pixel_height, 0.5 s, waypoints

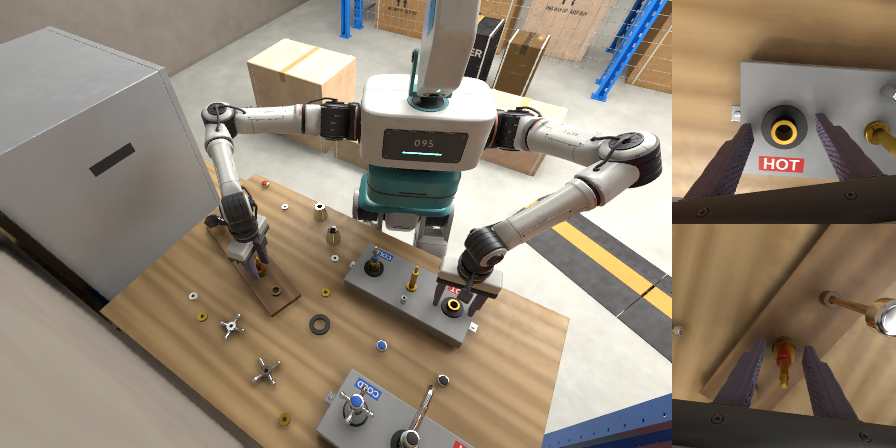R -240 828 513, 0 100 0, 34 0 94, 46. L 280 811 384, 0 100 0, -94 0 35, 76. Base. Camera 870, -2 78 63, 100 3 0

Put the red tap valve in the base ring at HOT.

R259267042499501500471 L453304058
